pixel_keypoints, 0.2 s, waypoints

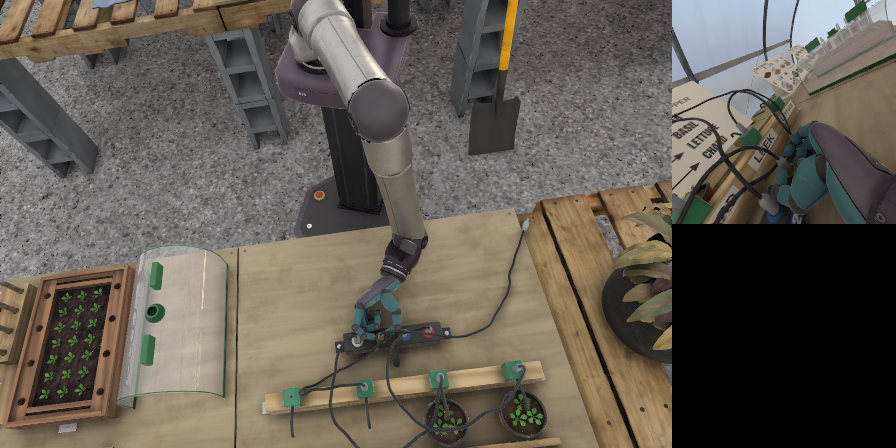R 94 243 902, 19 95 -25, -98 18 -4, 10, tips 17 29 107, 17 65 108, 6 43 73, -10 41 64, -21 39 59. Base. Camera 958, -11 -48 -87

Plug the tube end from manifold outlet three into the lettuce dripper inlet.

R532587500549669500538674500t500499500i501500499m500500500r500499502l500501500 B500500500
